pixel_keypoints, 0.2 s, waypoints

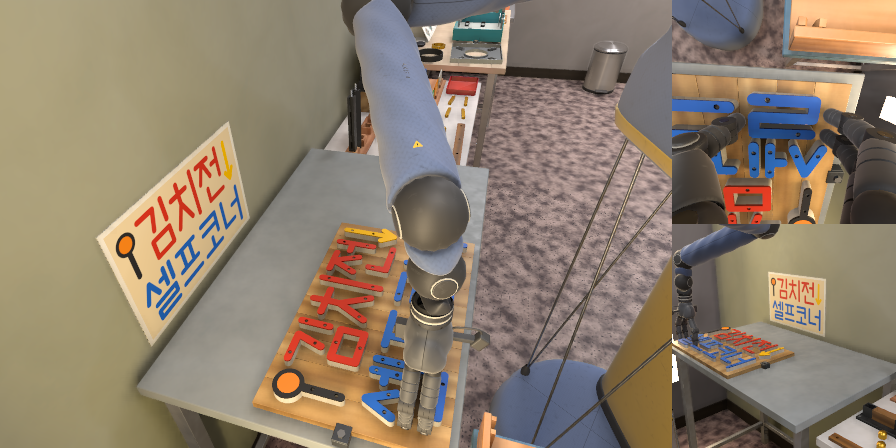R 144 274 741, 5 81 59, -32 57 -76, 102, tips 0 -63 177, 15 61 178, -15 61 178. Base. Camera 724, -5 -78 -62

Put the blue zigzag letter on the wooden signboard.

R592654472593682479579779470t500501500i500501500m500500500 B500500500
